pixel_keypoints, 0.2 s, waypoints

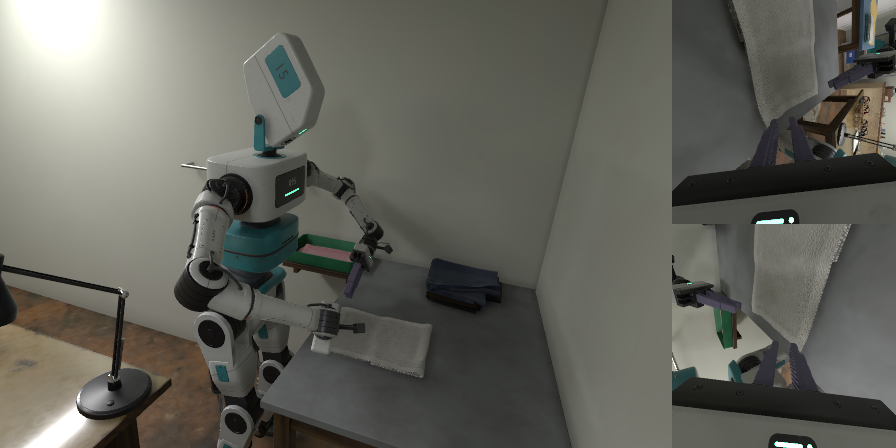R -32 318 1188, -3 34 94, -22 91 -34, 21. L 44 241 1425, -38 83 -41, -24 -52 -82, 21. Base. Camera 751, 6 -94 -32

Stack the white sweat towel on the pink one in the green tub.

R494648496493644497490672491 L526554497511594494515603501 B500500500
